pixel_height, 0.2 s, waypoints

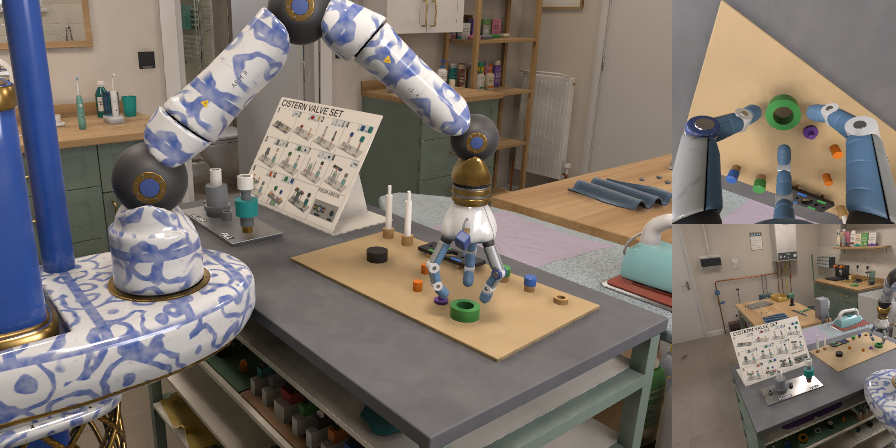R 216 442 987, 1 100 0, -68 1 74, 59, tips 0 -38 147, 33 19 146, -33 19 147. Base. Camera 503, 0 32 95, 100 0 0

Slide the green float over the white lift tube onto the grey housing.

R464296043500500500499t500500500i500500500m500500500 B500500500
